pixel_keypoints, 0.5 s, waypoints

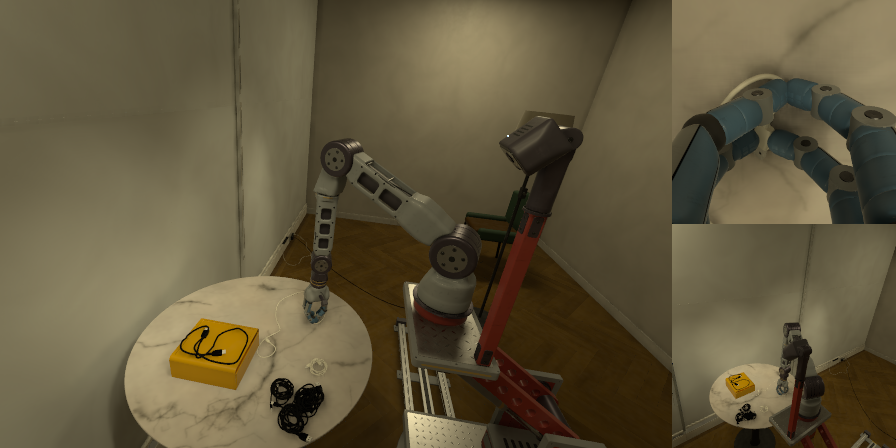R -88 358 1228, -14 91 39, -90 4 -43, 0, tips 18 -3 148, 18 8 147, -18 -5 143, -18 -26 145. Base. Camera 835, 9 -91 -39

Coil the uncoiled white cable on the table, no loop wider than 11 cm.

R480601494480642486474636506t500509496i500489496m500499501r500501500 B500500500
